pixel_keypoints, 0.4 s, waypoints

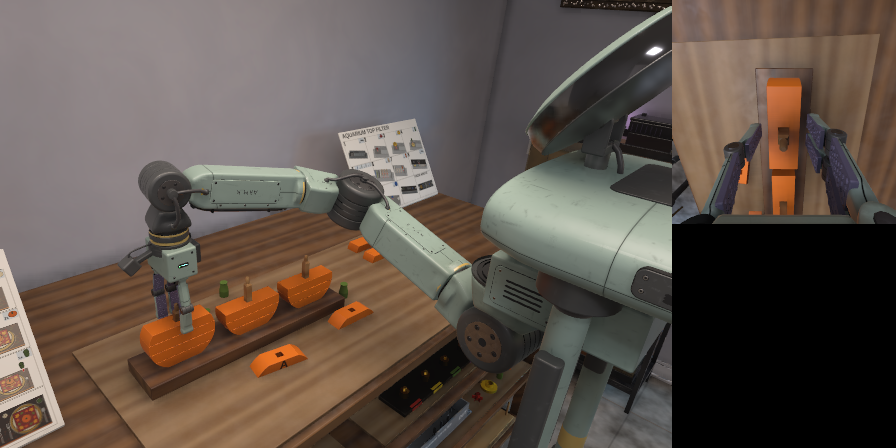R -285 163 884, -5 91 41, -68 -33 65, 56. Base. Camera 654, 6 -91 -41

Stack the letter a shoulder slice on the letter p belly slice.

R364481520
